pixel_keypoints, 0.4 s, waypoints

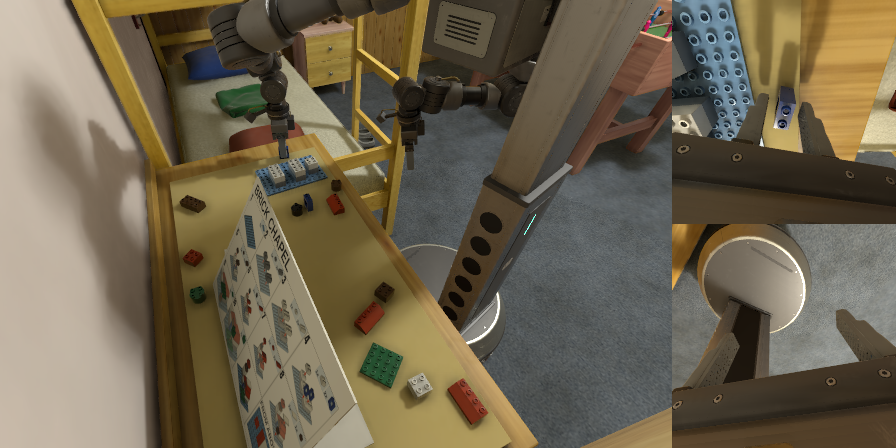R 242 -225 1107, 19 68 71, 14 -73 67, 110. L -170 -239 1104, 1 69 72, -13 -71 69, 35. Base. Camera 665, -1 -69 -72

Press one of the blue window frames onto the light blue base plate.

R571346500 L442338501447386490447391512 B500500500
